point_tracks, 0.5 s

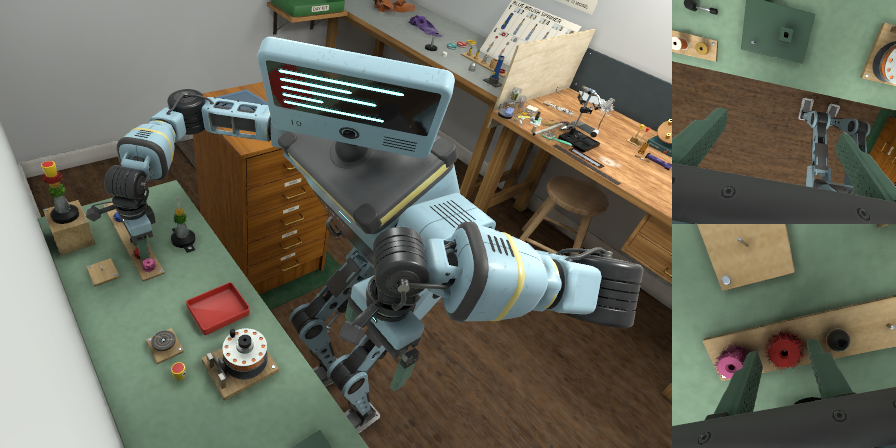R -501 60 1226, -11 74 66, -57 -59 57, 47. L 61 205 763, -11 74 66, -57 -59 57, 110. Base. Camera 944, 11 -74 -66
0: (131.8, 210.9, 1.147)
1: (144.1, 254.7, 1.207)
2: (135.2, 238.5, 1.245)
10: (386.9, 303.8, 0.684)
11: (349.1, 322.4, 0.800)
12: (399.3, 383.4, 0.726)
base: (0.000, 0.000, 0.000)

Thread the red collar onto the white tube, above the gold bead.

0: (132.7, 214.6, 1.155)
1: (144.8, 258.0, 1.215)
2: (135.8, 241.8, 1.253)
10: (386.9, 303.7, 0.684)
11: (349.2, 322.4, 0.800)
12: (399.3, 383.4, 0.726)
